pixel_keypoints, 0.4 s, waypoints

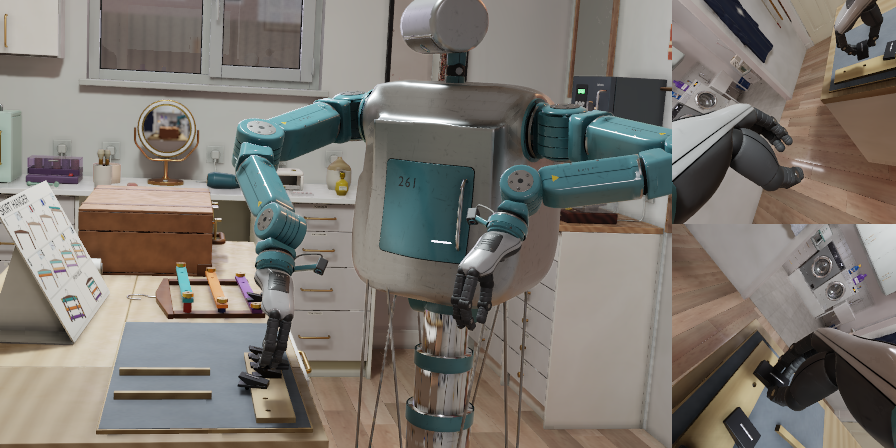R -109 213 1487, -24 96 12, 15 16 -97, 19, tips 15 29 124, 23 63 125, 6 63 125. L 217 147 1454, -5 99 15, 59 -9 81, 34, tips 15 -22 124, 23 -72 125, 7 -72 125. Base. Camera 530, 5 -99 -15

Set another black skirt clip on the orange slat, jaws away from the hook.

R439560537423659532424666542t503521493i498488496m500490496 L641526500643635498628643501t500501500i501501500m500500500 B500500500
